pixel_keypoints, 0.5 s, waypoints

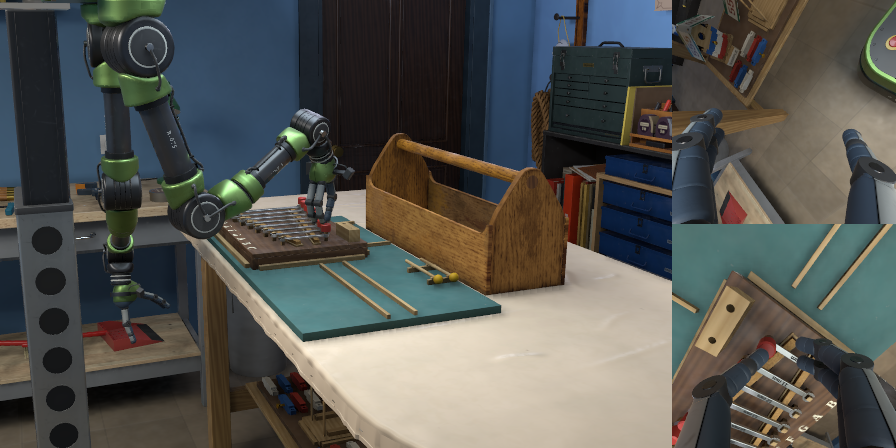R -33 -20 2006, -2 98 19, -45 17 -88, 30, tips 0 -26 148, 12 21 147, -12 21 146. L -572 297 2459, 49 77 41, -52 64 -57, 126, tips 0 75 145, 12 -74 147, -12 -74 147. Base. Camera 1528, 0 -97 -23

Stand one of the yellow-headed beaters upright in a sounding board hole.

R486410499489480498481484501t500503498i500500500m500500500 L290600500297669500328619500 B500500500
